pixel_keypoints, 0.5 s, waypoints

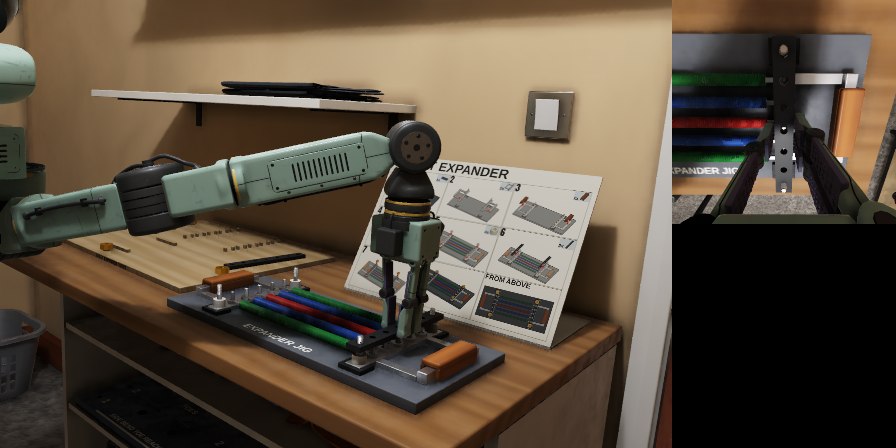R 90 136 871, -5 98 18, 75 16 -65, 23. Base. Camera 354, 5 -98 -19

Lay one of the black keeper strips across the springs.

R567521504552638501570647509 B500500500
